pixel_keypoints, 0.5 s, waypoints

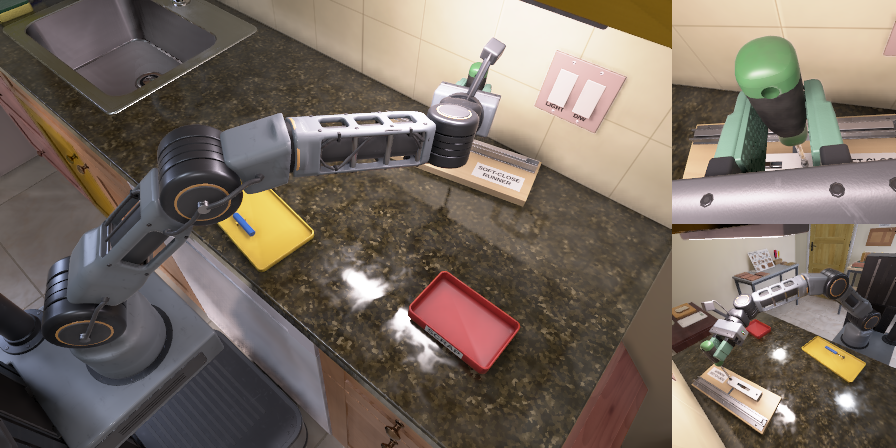R 232 -221 777, 40 -52 75, 91 32 -27, 30. Base. Camera 686, -3 -59 -80

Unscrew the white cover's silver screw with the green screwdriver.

R620336492629298489641302498 B500500500
